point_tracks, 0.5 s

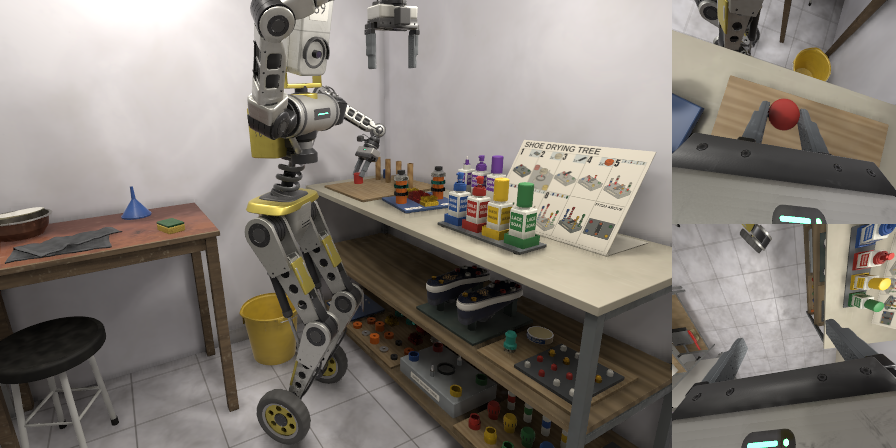R 134 -379 1006, 5 95 30, 85 -19 49, 110. L 101 -224 1895, -41 91 -1, -53 -23 81, 40. Base. Camera 1231, -4 -95 -30
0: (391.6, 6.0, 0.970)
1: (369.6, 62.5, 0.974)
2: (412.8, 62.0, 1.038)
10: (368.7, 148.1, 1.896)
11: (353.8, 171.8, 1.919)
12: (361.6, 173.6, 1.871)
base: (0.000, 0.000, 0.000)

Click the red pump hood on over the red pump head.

0: (391.6, 5.9, 0.970)
1: (369.7, 62.4, 0.974)
2: (412.8, 61.9, 1.038)
10: (379.6, 130.1, 1.803)
11: (367.3, 155.9, 1.804)
12: (370.5, 156.3, 1.789)
